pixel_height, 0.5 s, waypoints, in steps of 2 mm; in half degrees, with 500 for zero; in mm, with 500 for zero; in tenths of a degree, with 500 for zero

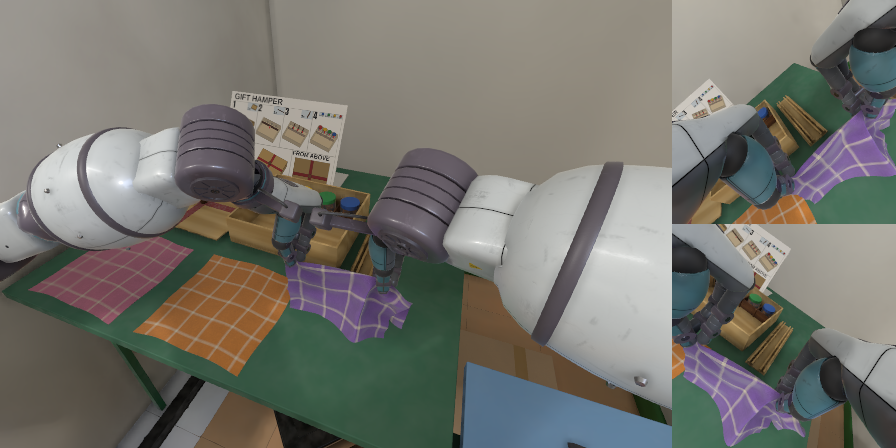R 83 389 370, -4 100 1, 24 0 97, 0, tips 19 49 154, 29 63 155, 6 63 154. L -63 381 424, -4 100 1, -49 -1 -87, 0, tips 21 -41 152, 29 -59 154, 6 -55 151. Base. Camera 1376, 1 60 80, 100 -1 0

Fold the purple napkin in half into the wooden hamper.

R353239510504500509500t506531487i499479490m501493496 L273209521504501510500t503476491i500517492m500503498 B500500500
